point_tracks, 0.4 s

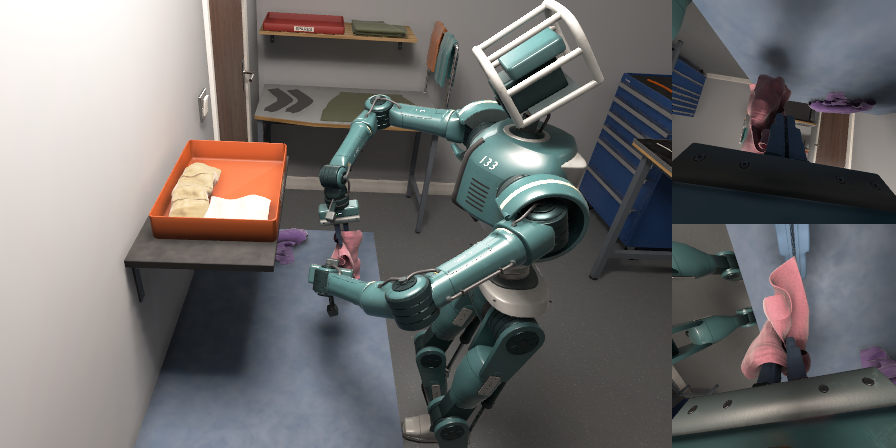R 24 51 1421, 15 85 50, -99 13 6, 9. L -6 136 1367, 8 0 100, -99 -14 8, 2. Base. Camera 1028, 6 -83 -56
0: (337.1, 204.4, 1.361)
1: (348.1, 239.9, 1.420)
2: (338.2, 241.2, 1.422)
10: (329.1, 276.0, 1.247)
11: (329.1, 270.9, 1.368)
12: (336.9, 272.0, 1.366)
base: (0.000, 0.000, 0.000)

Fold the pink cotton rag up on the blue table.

0: (337.1, 205.5, 1.363)
1: (354.1, 240.0, 1.421)
2: (332.0, 242.9, 1.425)
10: (328.9, 274.2, 1.240)
11: (329.7, 270.9, 1.360)
12: (336.8, 271.9, 1.358)
